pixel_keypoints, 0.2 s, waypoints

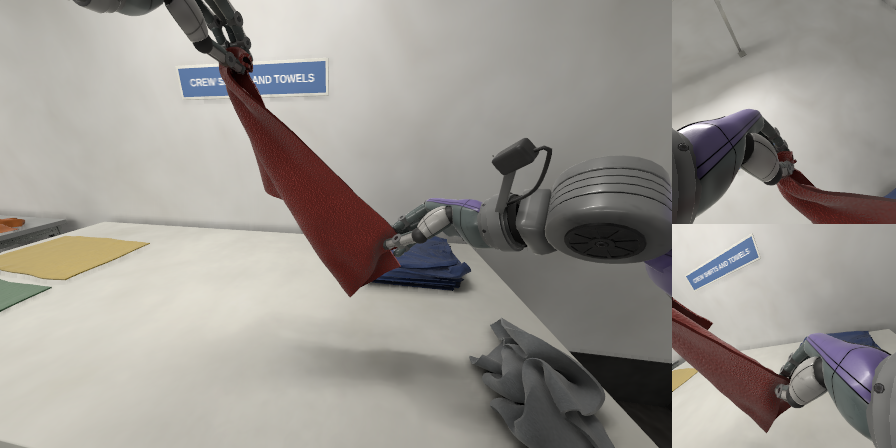R 87 28 358, -77 49 41, 20 -42 88, 0, tips 16 41 123, 20 57 125, 4 56 124, -12 52 122. L -141 -237 324, 34 32 89, -26 94 -24, 5, tips 17 -39 123, 21 -59 125, 4 -58 125, -12 -54 122. Base. Head 9 20. Camera 1197, 0 -94 -34

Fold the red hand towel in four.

R630447483557519506557512494t501511496i500489496m500499499r500501500 L304123545389281527394266526t501486494i500511496m501504498r500499499 B500500500
